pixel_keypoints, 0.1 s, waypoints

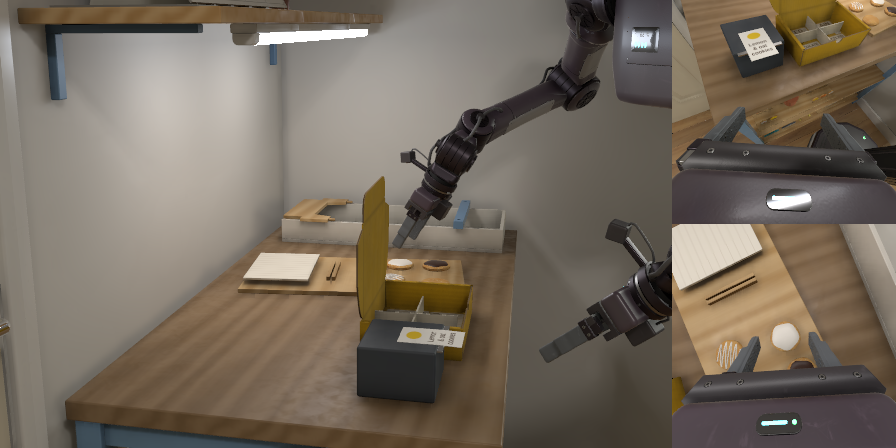R 145 28 1745, -44 79 42, 46 -21 86, 70. L 315 154 1115, -57 52 64, 67 -16 72, 110. Base. Camera 509, 0 -97 -23

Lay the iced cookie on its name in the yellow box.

R596460502560537502576521502 L806610499756654499710691499 B500500500
